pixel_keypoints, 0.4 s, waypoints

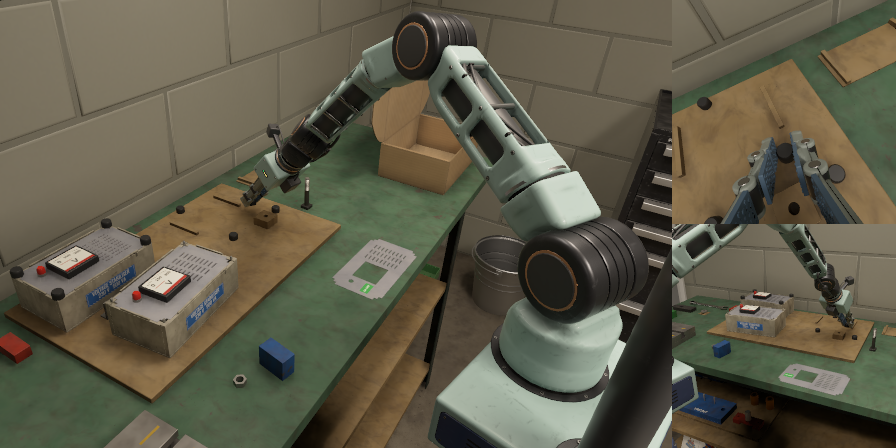R -195 -64 1263, -53 38 76, 67 -36 65, 18. Base. Camera 691, 5 -84 -53

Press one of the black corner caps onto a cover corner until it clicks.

R439438516414473521421468511 B500501500
